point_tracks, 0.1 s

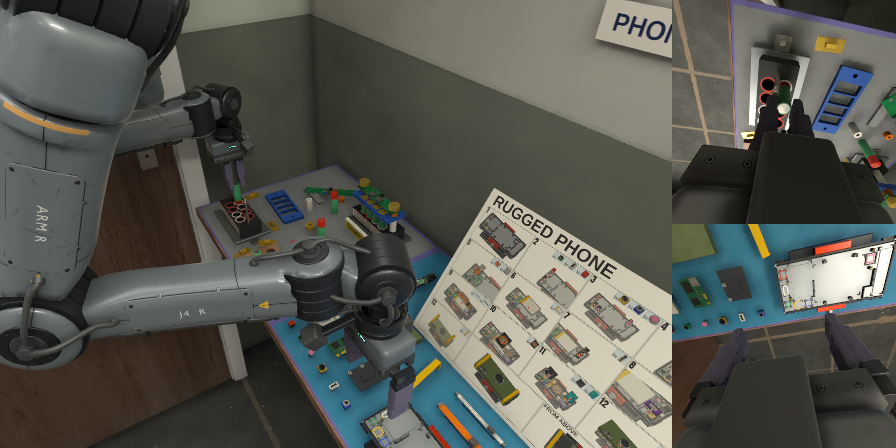R 56 221 654, 2 80 60, 51 51 -69, 94. L -248 -104 1133, 1 80 60, 86 -31 40, 17. Base. Camera 1497, -2 -80 -60
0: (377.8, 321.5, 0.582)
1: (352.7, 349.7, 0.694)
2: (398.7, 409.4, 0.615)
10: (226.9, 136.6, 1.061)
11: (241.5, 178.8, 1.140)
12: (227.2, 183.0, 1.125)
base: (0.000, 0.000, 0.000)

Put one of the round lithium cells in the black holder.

0: (378.0, 321.6, 0.582)
1: (352.9, 349.8, 0.694)
2: (398.9, 409.5, 0.615)
10: (227.0, 137.5, 1.062)
11: (240.8, 179.9, 1.141)
12: (228.3, 183.6, 1.128)
